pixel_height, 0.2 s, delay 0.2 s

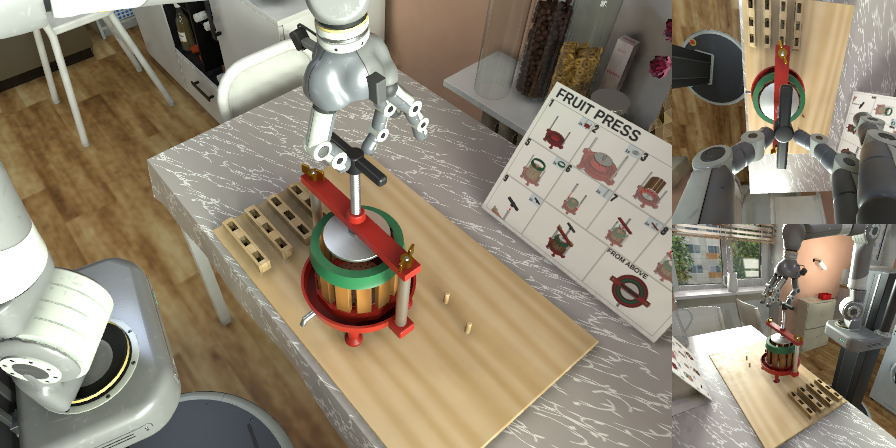R 3 500 561, 6 100 4, 79 -7 60, 24, tips 0 -25 176, 30 99 175, 0 23 178, -30 94 176. Camera 899, -4 76 65, 100 5 0

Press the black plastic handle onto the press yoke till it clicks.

R348110468498500502541t500478500i500520487m500522500r500522487
